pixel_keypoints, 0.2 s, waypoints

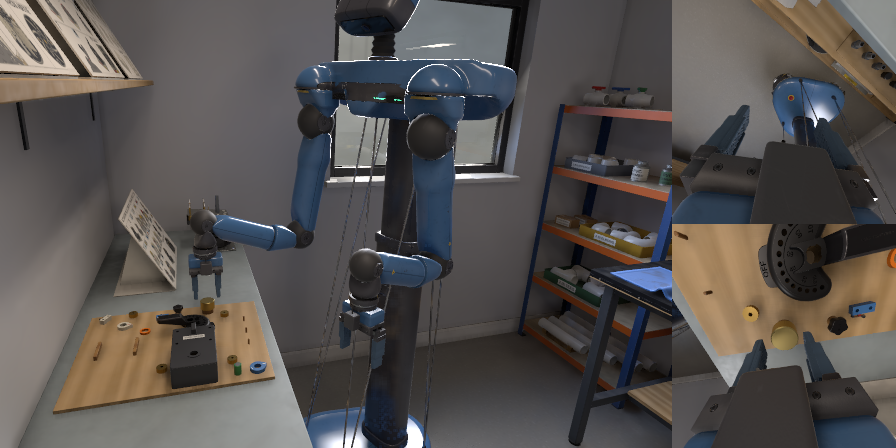R -390 209 1323, -4 95 30, -95 6 -31, 54. L 58 305 1046, -4 95 30, -67 -24 70, 94. Base. Camera 1541, 4 -95 -30

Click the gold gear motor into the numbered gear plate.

R369548500 L526621500 B500500500
